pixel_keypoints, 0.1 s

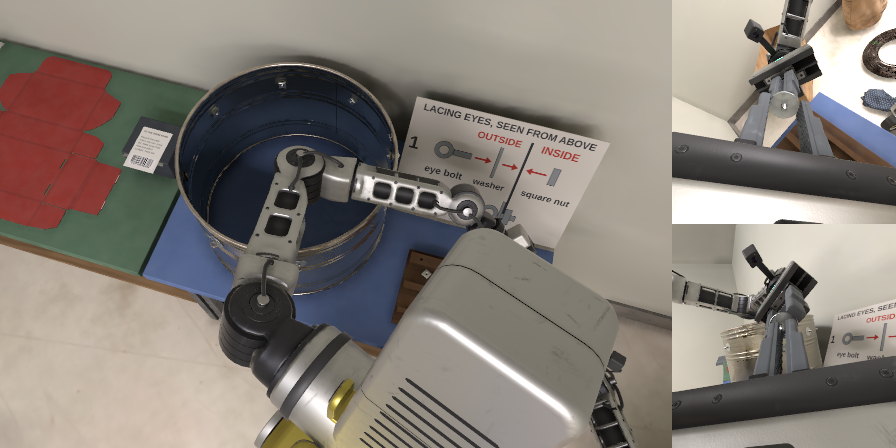R 362 148 924, -59 -78 -21, 73 -63 29, 6. L 347 127 919, 60 77 20, -77 50 39, 30. Base. Camera 1117, 1 -41 -91

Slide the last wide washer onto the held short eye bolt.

R731692500694626501701615499 L654528500674616503707591497 B500500500
